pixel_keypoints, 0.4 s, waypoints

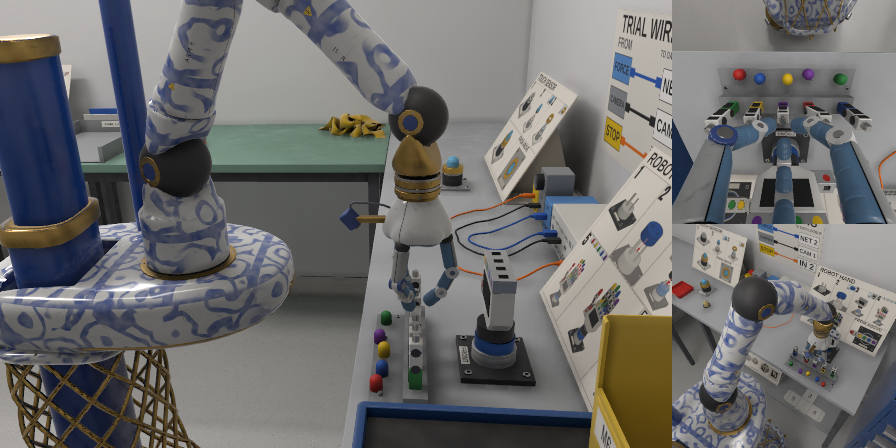R 113 100 830, 4 93 37, 59 -32 74, 19, tips 0 -19 146, 15 9 147, -15 9 146. Base. Camera 1311, -4 -93 -37

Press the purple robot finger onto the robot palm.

R580491502571619500587600504t500501500i500501500m500501500
